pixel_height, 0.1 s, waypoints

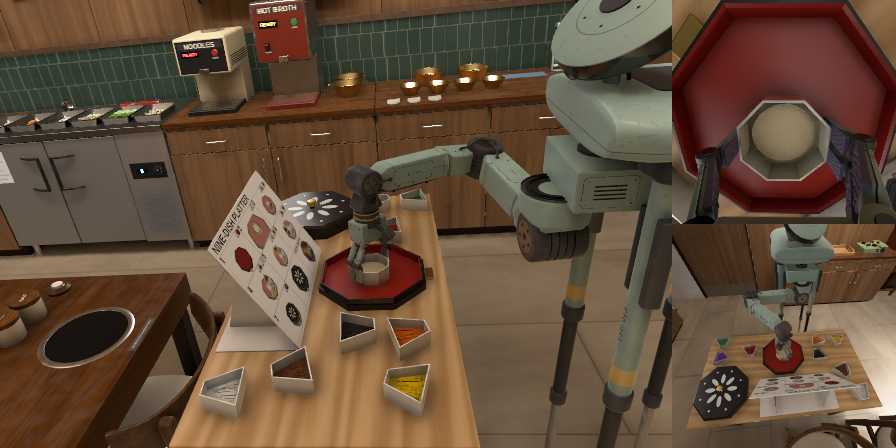R 21 699 1074, 0 100 0, -76 1 -65, 91. Base. Camera 731, -5 46 89, 99 10 0

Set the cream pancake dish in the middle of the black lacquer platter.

R371267032500500500487 B500500500
